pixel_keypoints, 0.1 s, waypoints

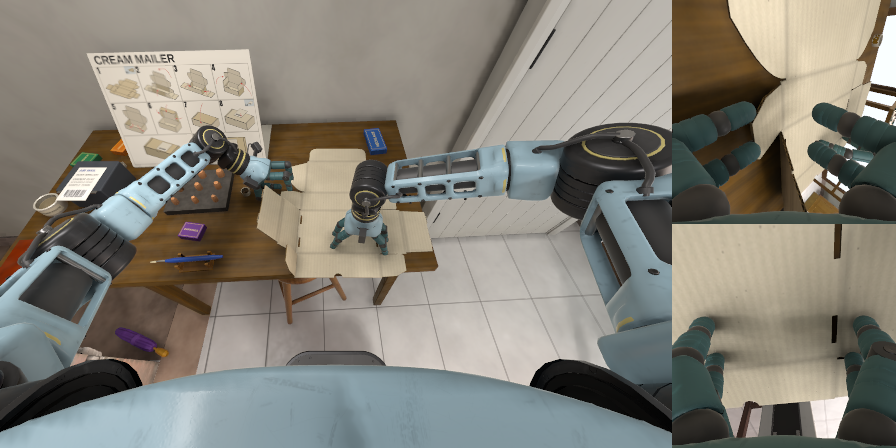R 61 46 639, 0 53 85, 99 12 -7, 112, tips 19 -66 131, 19 66 131, -19 66 131, -19 -66 132. L -134 -96 696, 69 36 63, 72 -34 -60, 39, tips 19 28 112, 19 -28 112, -19 -27 111, -19 28 112. Base. Head 0 58. Camera 581, 0 -53 -85

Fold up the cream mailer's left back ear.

R527489512499523508546530510t499501500i500493502m500493503r500503500 L419406471465432474451446475t500500500i500500500m500498502r500500500 B500500500 E496495
